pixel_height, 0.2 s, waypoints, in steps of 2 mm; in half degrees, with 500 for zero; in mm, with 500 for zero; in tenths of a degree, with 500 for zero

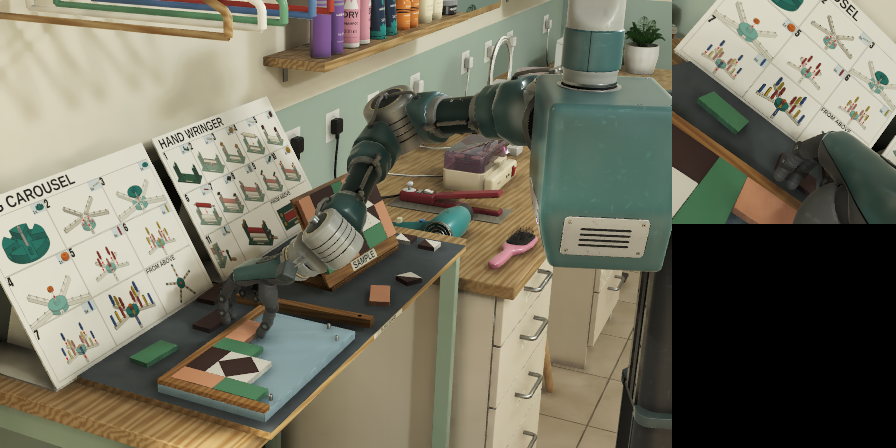R -140 680 1405, -22 97 10, -88 -24 42, 44, tips 15 16 125, 24 75 125, 6 75 125, -10 40 66, -21 39 60. Base. Camera 1609, 0 34 94, 100 -1 0

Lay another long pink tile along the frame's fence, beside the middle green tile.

R246305479500500500498t500501500i500501500m500502500r500500500l500500500 B500500500
